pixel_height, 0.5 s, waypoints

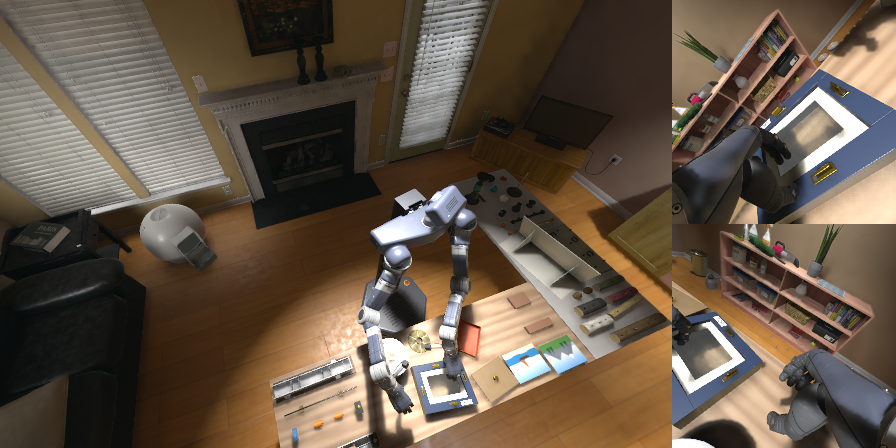R 252 1429 128, 22 97 13, 52 0 -86, 46, tips 15 17 125, 21 77 126, 3 78 126, -13 78 122, -28 80 109. L 496 1518 245, 12 99 2, -17 0 99, 34, tips 15 -22 125, 24 -72 126, 7 -71 125, -10 -39 63, -21 -39 57. Base. Camera 1587, -3 79 61, 100 3 0

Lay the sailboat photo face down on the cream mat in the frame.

R403395158t500500500i500500500m500500500r500500500l500500500 L450366123t500500500i500500500m500500500r500500503l500500503 B500500500
